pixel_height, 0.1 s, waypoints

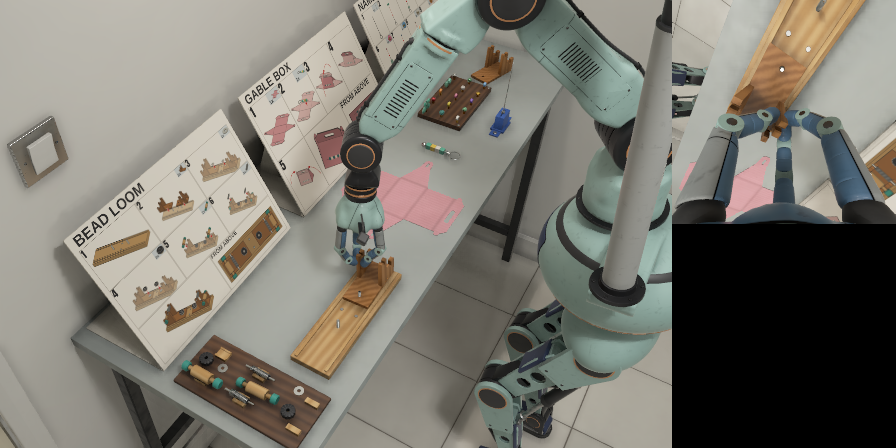R 40 998 908, -2 99 -15, -88 6 47, 3, tips 0 -14 146, 6 4 145, -7 4 145. Base. Camera 1070, 0 71 71, 100 0 0

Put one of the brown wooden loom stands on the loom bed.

R358258068498503501499t500521488i493484492m505486493 B500500500
